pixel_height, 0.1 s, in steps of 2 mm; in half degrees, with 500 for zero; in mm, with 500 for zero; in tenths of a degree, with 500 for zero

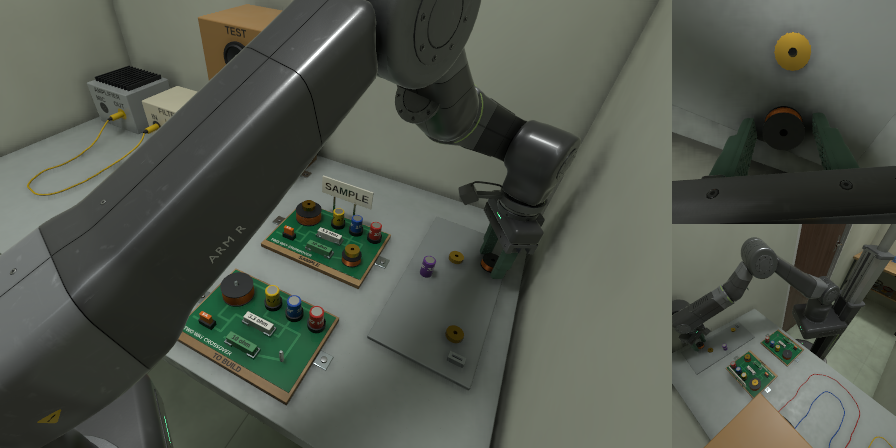R 312 487 468, 0 100 0, -2 0 100, 50. Base. Camera 1310, 3 66 75, 100 -5 0

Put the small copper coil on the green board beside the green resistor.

R492259412500500499500 B500500500
